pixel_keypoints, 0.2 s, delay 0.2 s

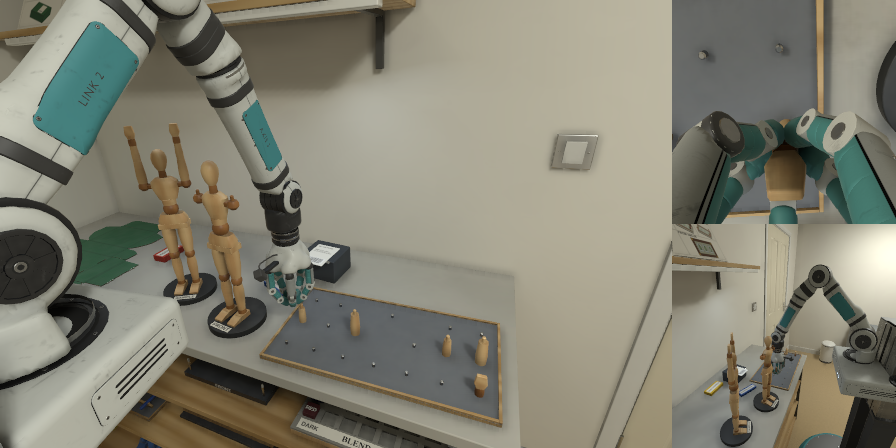R -102 172 838, 4 91 41, -16 -40 90, 11, tips 0 -13 146, 13 -5 146, 8 12 147, -9 11 147, -12 -4 146. Camera 600, -4 -91 -41

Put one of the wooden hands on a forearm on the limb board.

R458525535463595539462588526t500512493i486506491m490487490r512487490l513503493
